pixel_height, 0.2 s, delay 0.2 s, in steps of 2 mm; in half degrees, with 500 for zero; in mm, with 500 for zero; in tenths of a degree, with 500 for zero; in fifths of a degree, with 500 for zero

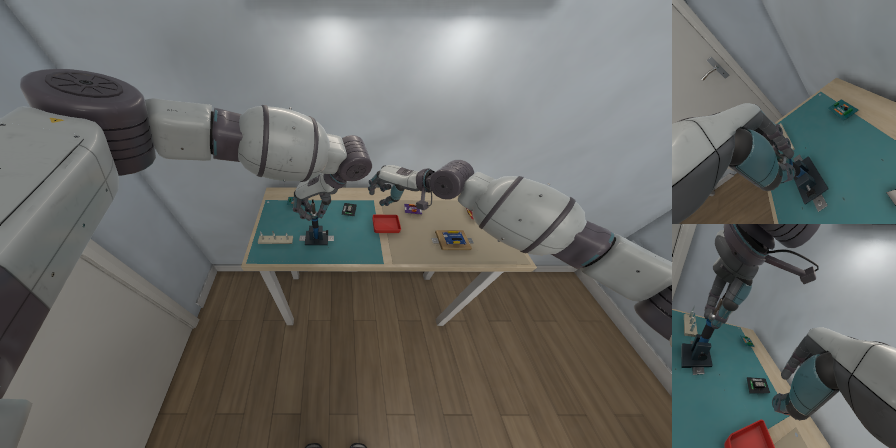R 145 517 582, -26 93 27, -66 -38 65, 16, tips 21 32 153, 23 83 154, 9 54 93. L -70 529 512, 2 100 0, 100 -2 -9, 12, tips 23 -41 153, 34 -70 155, 8 -76 155. Base. Head 0 49. Camera 1444, 0 75 66, 100 0 0

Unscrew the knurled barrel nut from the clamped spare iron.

R377195464500500500501t500500499i500500500m500500500 L314213457499472502488t500483494i498506498m500512494 B500500500
